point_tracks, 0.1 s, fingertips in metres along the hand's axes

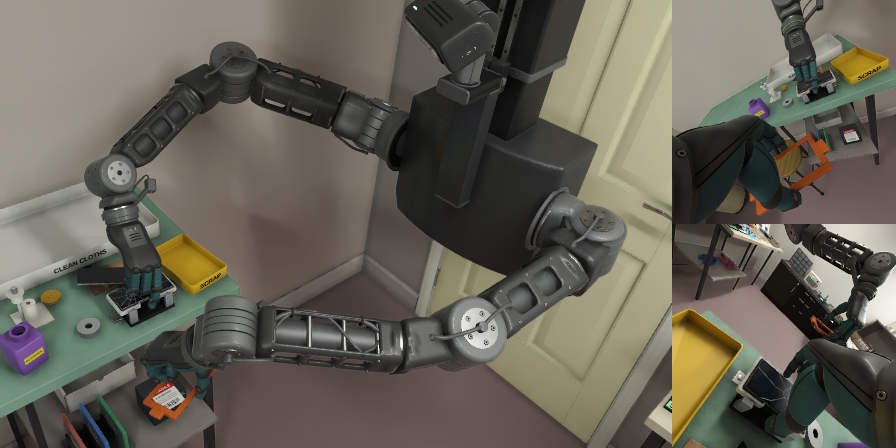R -367 125 1185, -21 83 52, 67 51 -54, 41, tips 15 8 124, 16 85 126, 6 44 74, -10 40 66. L -245 249 992, -9 78 62, 90 33 -29, 54, tips 15 -11 124, 23 -80 125, 6 -80 125, -10 -43 56. Base. Camera 907, 9 -78 -62
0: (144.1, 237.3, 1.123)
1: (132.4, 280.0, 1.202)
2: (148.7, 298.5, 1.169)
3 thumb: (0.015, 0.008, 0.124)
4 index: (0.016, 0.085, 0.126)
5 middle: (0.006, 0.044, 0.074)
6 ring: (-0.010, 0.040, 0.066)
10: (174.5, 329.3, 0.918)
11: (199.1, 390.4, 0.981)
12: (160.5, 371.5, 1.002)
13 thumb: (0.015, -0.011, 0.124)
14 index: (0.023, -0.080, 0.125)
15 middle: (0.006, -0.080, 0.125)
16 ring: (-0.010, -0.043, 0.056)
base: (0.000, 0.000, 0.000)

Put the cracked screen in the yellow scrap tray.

0: (144.0, 237.2, 1.123)
1: (132.6, 280.4, 1.201)
2: (148.2, 298.1, 1.169)
3 thumb: (0.015, 0.014, 0.124)
4 index: (0.016, 0.080, 0.126)
6 ring: (-0.010, 0.040, 0.067)
10: (174.4, 329.3, 0.918)
11: (195.1, 388.5, 0.983)
12: (164.2, 373.4, 1.000)
13 thumb: (0.017, -0.039, 0.119)
14 index: (0.022, -0.066, 0.123)
15 middle: (0.006, -0.067, 0.122)
